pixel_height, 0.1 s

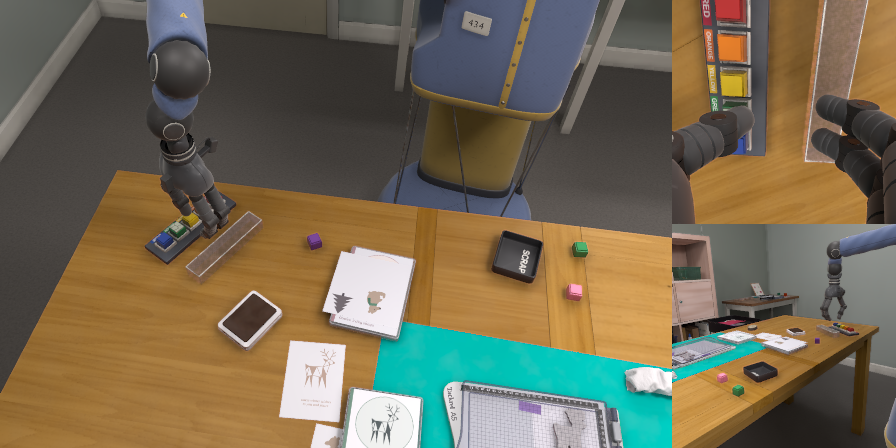R -271 944 764, 0 100 1, 79 0 -62, 49, tips 0 -36 177, 15 35 178, -15 35 178. Camera 1035, 0 78 62, 100 -1 0

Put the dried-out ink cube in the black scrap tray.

R177212086500500500501t500500500i500499500m500499500
